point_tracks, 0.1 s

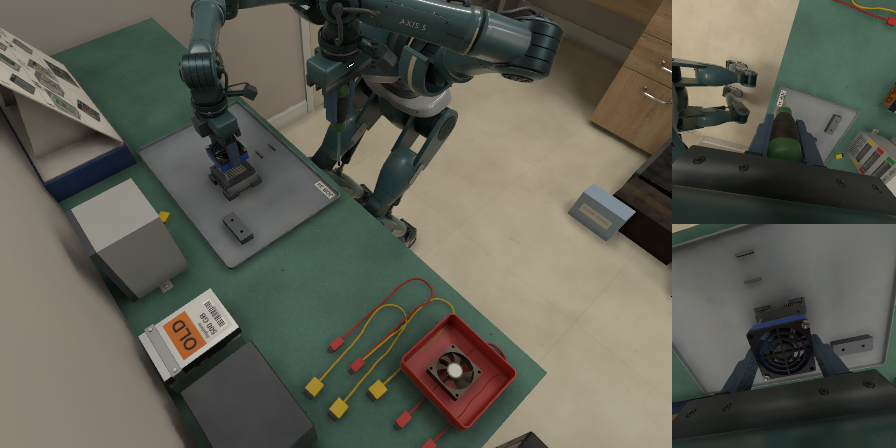R -249 -164 943, 1 58 82, 65 62 -45, 69. L 5 -210 771, -1 57 82, -70 58 -41, 29. Base. Camera 778, -1 -58 -82
0: (211.6, 108.0, 0.845)
1: (214.6, 140.1, 0.963)
2: (235.5, 161.5, 0.923)
10: (338.9, 50.5, 0.672)
11: (328.6, 115.9, 0.761)
12: (347.0, 103.5, 0.781)
base: (0.000, 0.000, 0.000)

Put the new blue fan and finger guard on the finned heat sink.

0: (213.1, 111.5, 0.852)
1: (216.5, 143.7, 0.968)
2: (236.0, 163.7, 0.931)
10: (338.9, 50.4, 0.672)
11: (334.1, 112.1, 0.766)
12: (341.7, 106.9, 0.775)
